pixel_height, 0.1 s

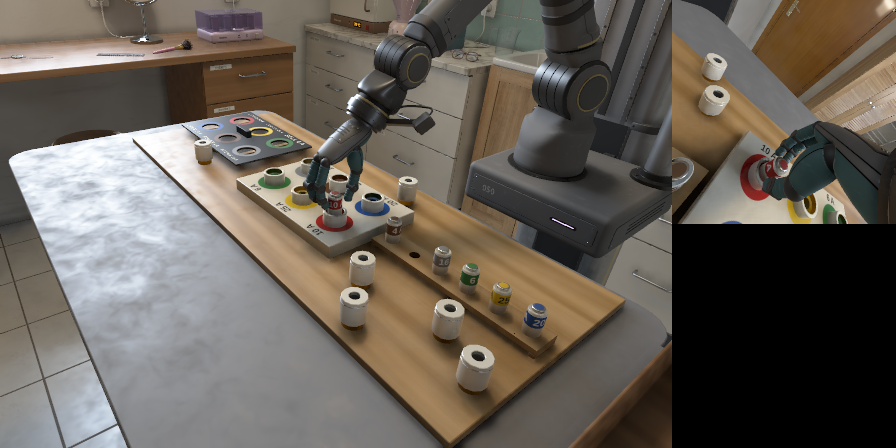R 14 331 626, 0 100 1, -87 0 -49, 30, tips 13 18 105, 20 61 105, 5 60 105. Base. Camera 408, 2 52 86, 100 -4 0

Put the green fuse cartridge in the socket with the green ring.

R335192085500500500501t500499500i500501500m500502500 B500500500
